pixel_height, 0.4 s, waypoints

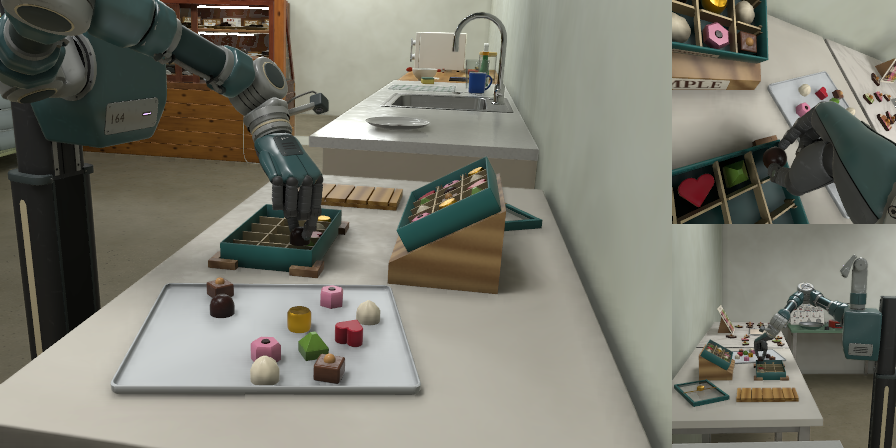R -45 289 942, 1 100 0, 56 -1 -83, 11, tips 16 28 124, 15 65 125, 7 44 68, -10 41 61, -21 40 55. Base. Camera 352, 1 29 96, 100 -3 0

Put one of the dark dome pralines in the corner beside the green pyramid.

R299232053501500500489t501506499i501495498m500500501r500500500l500500500 B500500500
